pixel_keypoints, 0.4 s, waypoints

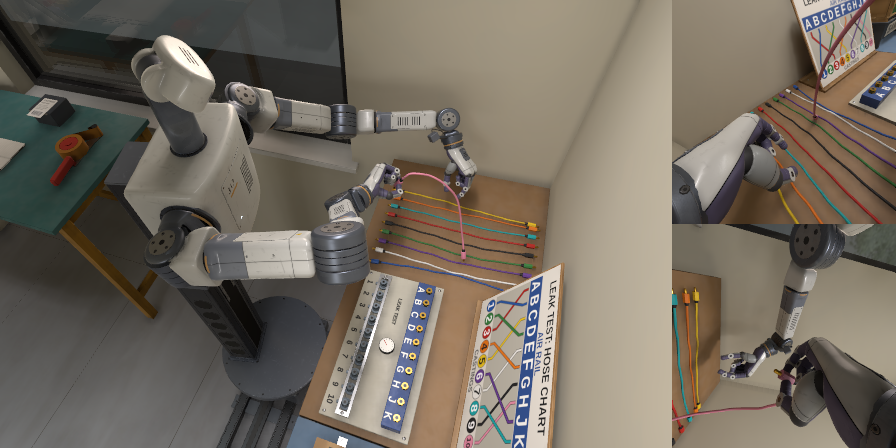R 184 -109 1208, 94 7 34, -8 -90 42, 0, tips 15 37 103, 18 59 109, 6 45 62, -10 43 56, -22 42 50. L 369 -103 1391, -18 81 56, -75 -48 45, 17, tips 15 -25 125, 15 -69 126, 7 -44 74, -10 -40 66, -21 -39 59. Base. Camera 1203, -8 -58 -81

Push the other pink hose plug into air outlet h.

R526432500566446498565432501t502509496i502487492m500500500r500500500l500500500 L625425527616480499624482504t500500500i500500500m500500500r500500500l500500500 B500500500
